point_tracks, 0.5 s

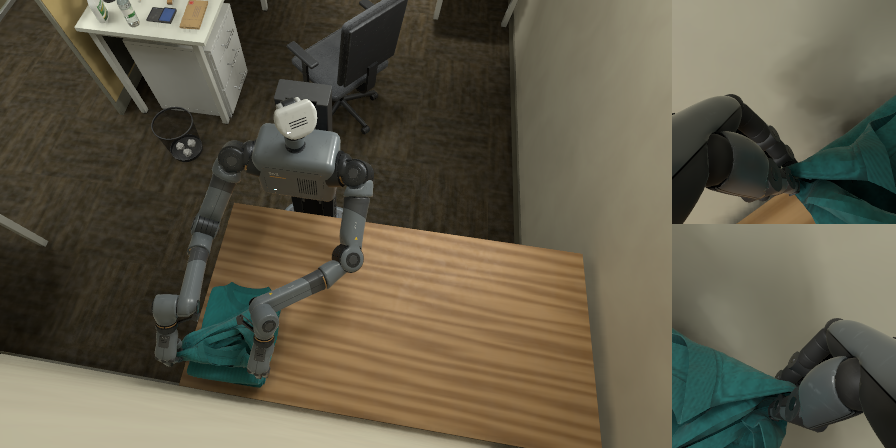R -533 447 1345, -1 52 86, -17 84 -51, 0, tips 16 39 125, 24 56 126, 6 53 125, -13 47 121. L -255 478 1326, -1 52 86, 19 -84 51, 0, tips 16 -41 125, 24 -55 125, 6 -52 127, -13 -48 121. Base. Camera 1557, 0 -41 -91
0: (165.4, 345.8, 1.242)
1: (179.2, 351.6, 1.350)
2: (177.0, 357.6, 1.340)
3: (0.016, 0.039, 0.125)
4: (0.024, 0.056, 0.126)
5: (0.006, 0.053, 0.125)
6: (-0.013, 0.047, 0.121)
10: (252.9, 357.6, 1.224)
11: (259.6, 362.7, 1.331)
12: (257.9, 368.8, 1.321)
13: (0.016, -0.041, 0.125)
14: (0.024, -0.055, 0.125)
15: (0.006, -0.052, 0.127)
16: (-0.013, -0.048, 0.121)
base: (0.000, 0.000, 0.000)

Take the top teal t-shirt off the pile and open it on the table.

0: (165.7, 347.2, 1.244)
1: (179.6, 352.0, 1.353)
2: (177.5, 358.0, 1.343)
3: (0.022, 0.077, 0.105)
4: (0.022, 0.030, 0.115)
5: (0.006, 0.041, 0.119)
6: (-0.012, 0.047, 0.121)
10: (253.2, 358.2, 1.226)
11: (259.9, 362.8, 1.335)
12: (258.2, 368.9, 1.325)
13: (0.022, -0.080, 0.105)
14: (0.022, -0.033, 0.115)
15: (0.006, -0.037, 0.118)
